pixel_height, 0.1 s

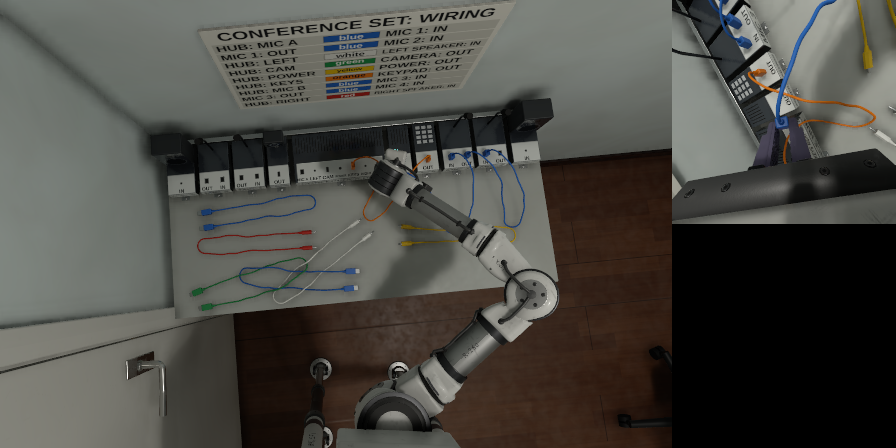R 153 1175 297, 21 93 32, -15 35 -92, 15. Base. Camera 1319, 0 99 13, 100 0 0

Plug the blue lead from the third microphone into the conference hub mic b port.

R389164125486491477485 B500500500
